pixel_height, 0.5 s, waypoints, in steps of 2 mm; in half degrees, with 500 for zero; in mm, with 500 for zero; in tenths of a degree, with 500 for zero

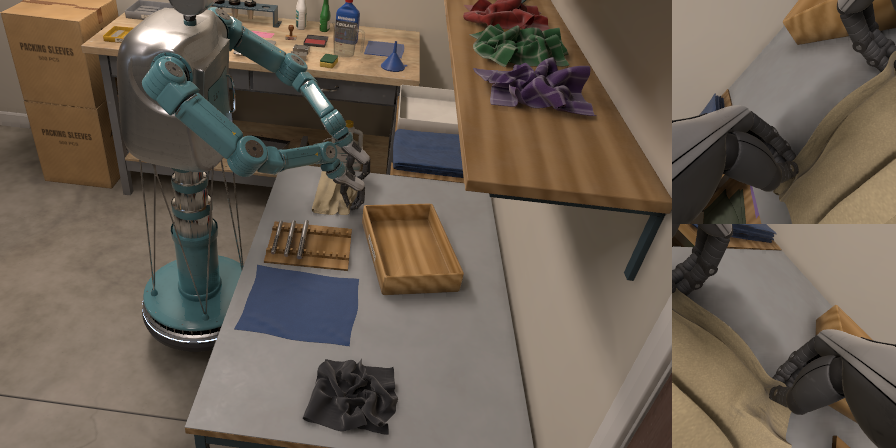R 121 1141 1654, -2 100 0, 100 2 -6, 0, tips 15 41 123, 21 55 125, 4 52 124. L 143 1141 1825, -3 100 1, -98 -3 20, 0, tips 16 -42 122, 21 -55 124, 4 -55 124. Base. Camera 1960, 4 59 80, 100 -6 0

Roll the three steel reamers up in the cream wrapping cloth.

R348199419501500499500t502511496i499491497m500497499 L355172420500500499500t500491496i500506497m500503498 B500500500
